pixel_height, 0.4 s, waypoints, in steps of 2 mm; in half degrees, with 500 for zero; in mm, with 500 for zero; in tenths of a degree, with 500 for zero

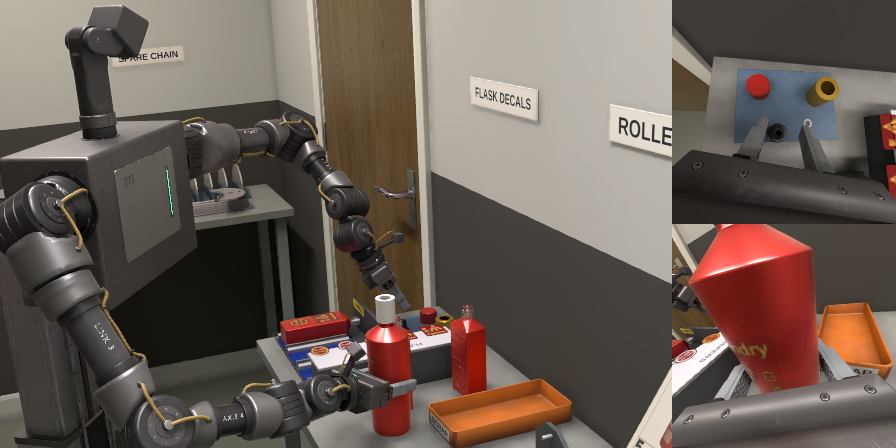R 60 760 1521, 70 20 68, 69 0 -72, 77. L 109 769 1948, 52 85 6, 13 0 -99, 44. Base. Camera 1738, -2 28 96, 100 7 0

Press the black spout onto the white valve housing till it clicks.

R393378489500500500494 L401307475500501500500 B500500499
